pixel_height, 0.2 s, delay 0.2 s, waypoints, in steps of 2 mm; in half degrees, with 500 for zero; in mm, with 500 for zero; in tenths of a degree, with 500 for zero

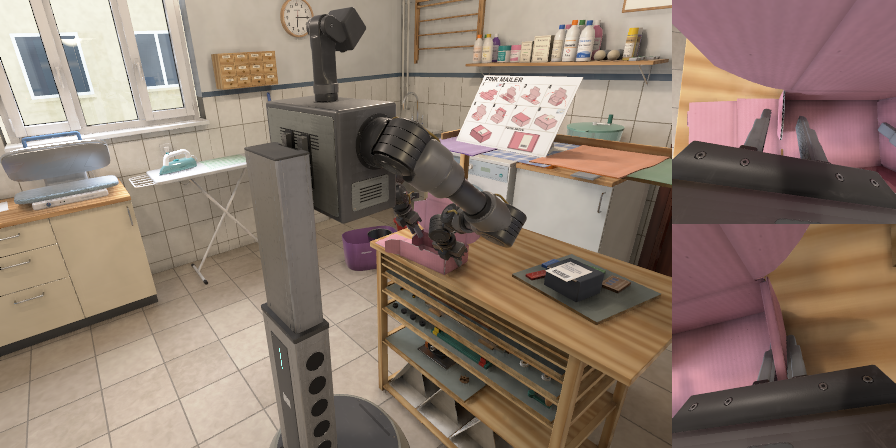R 409 735 1293, 43 84 34, 63 0 -78, 9. L 292 691 1470, 45 87 20, 45 -2 -89, 36. Base. Camera 1609, -2 40 92, 100 6 0

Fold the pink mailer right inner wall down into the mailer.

R456262435501499499491 L415228468489512513500 B500500500
